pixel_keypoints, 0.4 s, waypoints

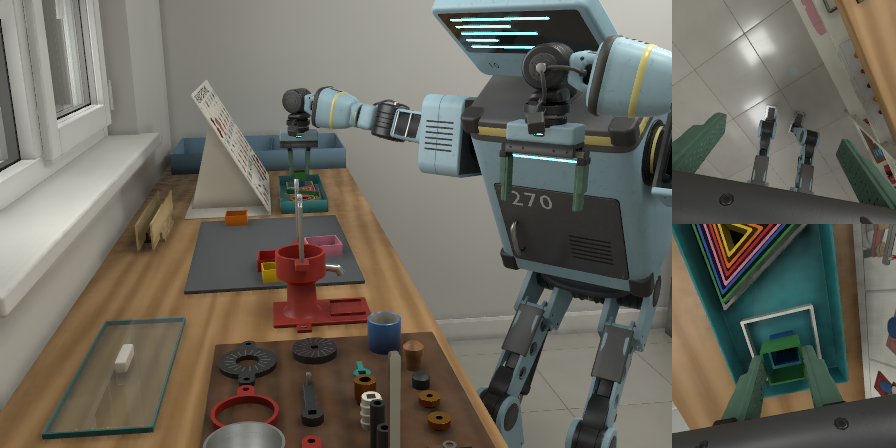R -109 -159 2091, 1 96 27, -100 4 -9, 36. L 331 -42 1130, 2 96 28, -78 -16 61, 110. Base. Camera 1328, -2 -96 -28

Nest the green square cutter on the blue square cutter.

R462370503471429502456430503 B500500501
